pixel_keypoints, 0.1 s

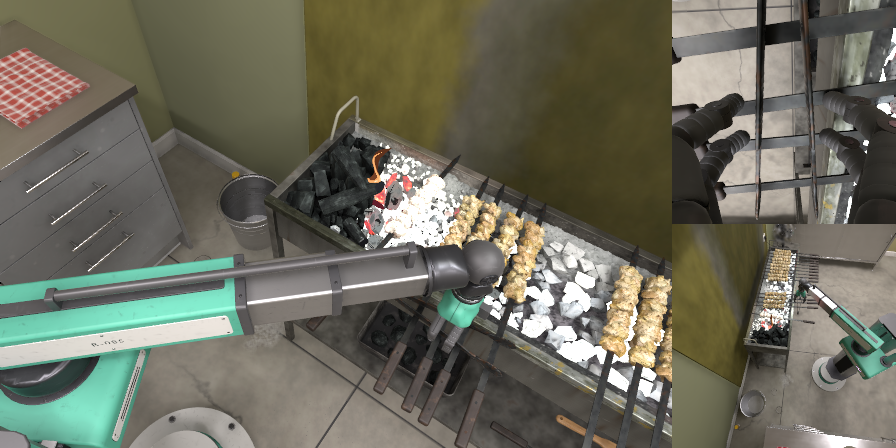R 236 211 959, -2 60 80, 58 -64 50, 65, tips 19 -41 147, 18 41 147, -18 41 147, -18 -41 147. Camera 1785, 2 -60 -80

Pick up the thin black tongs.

R625609500601676498622625501t500500500i500501500m500500500r500500500
